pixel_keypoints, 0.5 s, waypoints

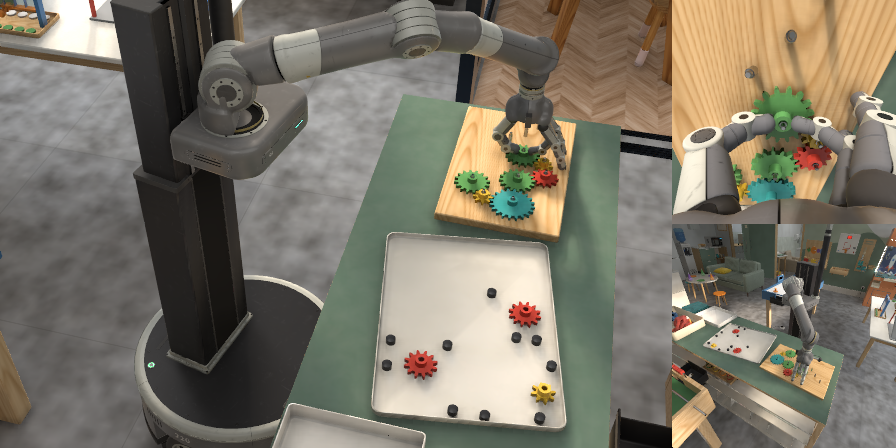R 474 -180 2144, 5 74 67, 98 10 -19, 19, tips 0 -23 158, 30 95 177, 0 19 160, -30 95 176. Base. Camera 1350, 0 -74 -67

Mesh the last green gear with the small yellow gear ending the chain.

R690332499676390500694392499t500497499i500500499m500503499r500500500 B500500500
